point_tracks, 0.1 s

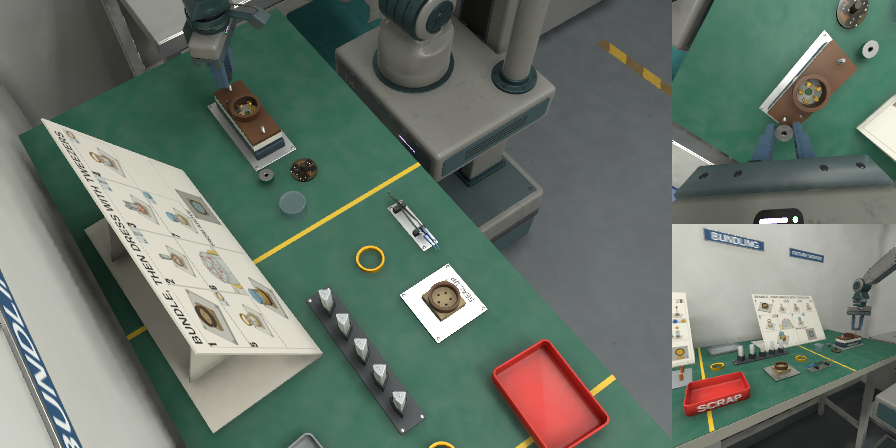R -194 -262 1191, 4 50 87, -17 86 -48, 25. Camera 980, -5 -50 -86
0: (209.5, 20.8, 1.087)
1: (226.7, 63.2, 1.202)
2: (220.2, 82.5, 1.180)

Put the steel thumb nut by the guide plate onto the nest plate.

0: (211.7, 23.7, 1.090)
1: (226.8, 67.0, 1.203)
2: (224.1, 83.9, 1.184)
